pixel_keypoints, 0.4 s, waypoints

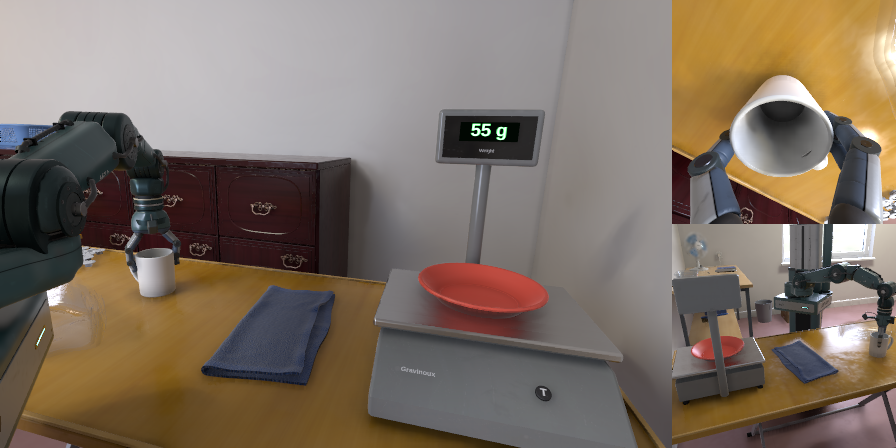R -422 89 846, -2 97 23, -85 10 -52, 72, tips 0 -46 123, 10 41 123, -10 39 124. Camera 360, 2 -97 -23

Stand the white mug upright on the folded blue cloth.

R314474498336546493301554503t500532495i500473496m500475496
